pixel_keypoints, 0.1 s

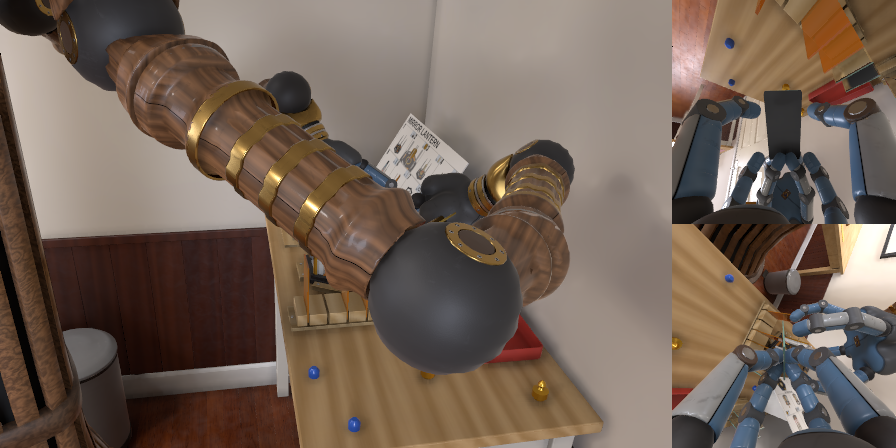R 102 25 960, -61 34 71, 13 -85 52, 4, tips 0 -12 178, 11 1 178, 1 12 178, -11 -1 178. L 48 19 1004, 47 88 -2, 3 0 100, 95, tips 0 58 179, 58 1 178, 0 -57 178, -57 0 179. Camera 694, 3 -90 -44

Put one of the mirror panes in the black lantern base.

R612483500558528501559514499t500512493i481496488m497482489r518505489 L487404500518493498519493503t500500500i500500500m500500500r500500500
